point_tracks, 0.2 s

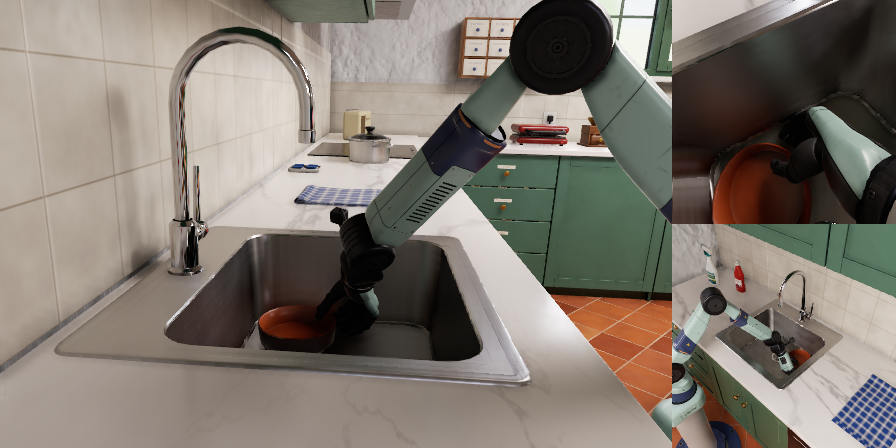R -12 173 966, -63 64 44, 68 19 71, 33, tips 15 23 124, 21 71 125, 4 71 125, -13 71 122, -28 74 110. Camera 1187, 2 -97 -25
0: (370.8, 276.8, 0.914)
1: (319.0, 313.4, 0.947)
2: (338.4, 315.2, 0.985)
3: (0.015, 0.023, 0.124)
4: (0.021, 0.071, 0.125)
5: (0.004, 0.071, 0.125)
6: (-0.013, 0.071, 0.122)
7: (-0.028, 0.074, 0.110)

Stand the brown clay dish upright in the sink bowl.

0: (372.9, 261.5, 0.901)
1: (314.3, 298.1, 0.925)
2: (345.6, 301.9, 0.984)
3: (0.015, 0.007, 0.124)
4: (0.021, 0.087, 0.125)
5: (0.004, 0.087, 0.125)
6: (-0.013, 0.084, 0.122)
7: (-0.028, 0.089, 0.110)
